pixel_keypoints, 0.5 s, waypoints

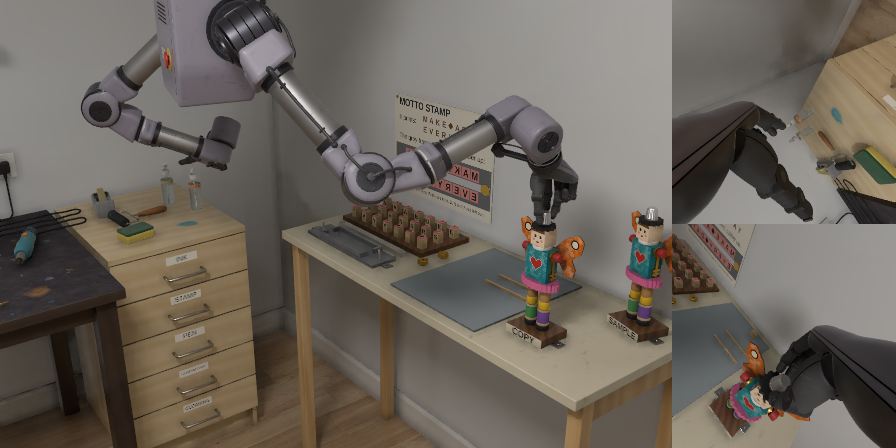R 423 -19 1560, 3 93 36, 59 -30 75, 26, tips 15 26 124, 22 67 125, 5 67 125, -11 40 66, -27 38 60. L -399 -179 2194, -83 29 47, -46 10 -88, 96, tips 15 12 123, 26 -105 124, 5 -106 125, -16 -106 122, -40 -102 103. Base. Camera 1643, -3 -93 -37

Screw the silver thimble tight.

R711399498712489498701479499t500500500i500500500m500499500r500500500l500500500 L392384500347406500373404500
